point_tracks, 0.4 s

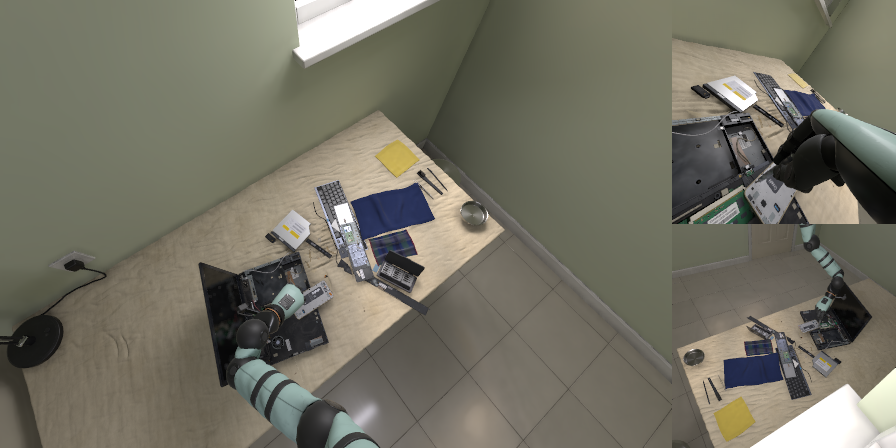R -147 238 878, 1 30 95, 58 -78 24, 0, tips 15 38 124, 21 53 125, 5 51 124, -12 43 55, -28 40 51. Base. Camera 1777, 0 -38 -93
0: (283.2, 293.4, 0.763)
1: (288.6, 297.7, 0.875)
2: (292.4, 292.6, 0.880)
3: (0.015, 0.038, 0.124)
4: (0.021, 0.053, 0.125)
5: (0.005, 0.051, 0.124)
6: (-0.012, 0.043, 0.055)
7: (-0.028, 0.040, 0.051)
base: (0.000, 0.000, 0.000)

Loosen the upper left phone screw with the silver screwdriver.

0: (282.7, 293.2, 0.760)
1: (288.2, 297.6, 0.872)
2: (292.0, 292.5, 0.876)
3: (0.015, 0.048, 0.120)
4: (0.020, 0.044, 0.121)
5: (0.005, 0.048, 0.122)
6: (-0.012, 0.042, 0.056)
7: (-0.027, 0.040, 0.051)
